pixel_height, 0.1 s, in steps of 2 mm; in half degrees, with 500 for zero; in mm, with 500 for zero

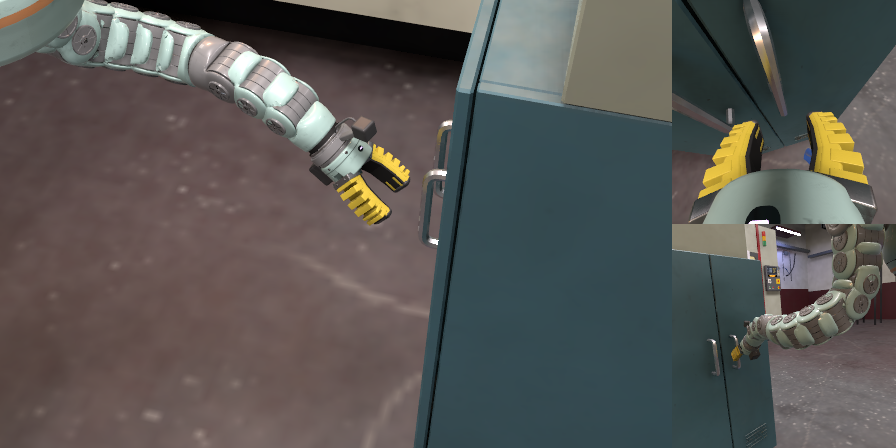R 81 1097 1031, 74 58 -34, -42 0 -91, 48. Camera 1762, 1 75 67, 100 -1 0

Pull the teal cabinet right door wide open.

R388196332500500500498
